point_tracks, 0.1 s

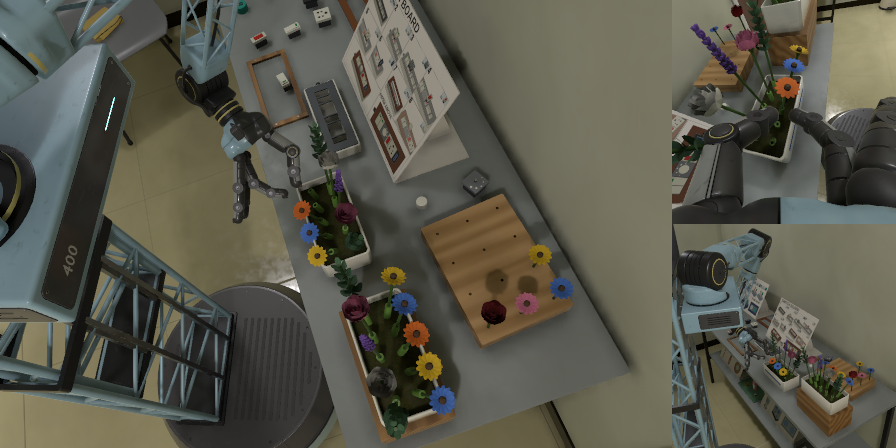R -106 -84 1097, 62 78 12, -78 61 15, 13, tips 0 -19 176, 30 122 160, 0 17 178, -30 122 159. Camera 1094, -16 -42 -90
0: (249.5, 139.1, 1.083)
1: (291.4, 178.8, 1.094)
2: (279.5, 188.4, 1.099)
3: (0.000, -0.019, 0.176)
4: (0.030, 0.122, 0.160)
5: (0.000, 0.017, 0.178)
6: (-0.030, 0.122, 0.159)

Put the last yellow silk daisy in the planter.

0: (246.7, 130.4, 1.061)
1: (289.2, 171.4, 1.073)
2: (276.9, 181.1, 1.077)
3: (0.000, -0.020, 0.175)
4: (0.030, 0.126, 0.156)
5: (0.000, 0.018, 0.177)
6: (-0.030, 0.126, 0.156)
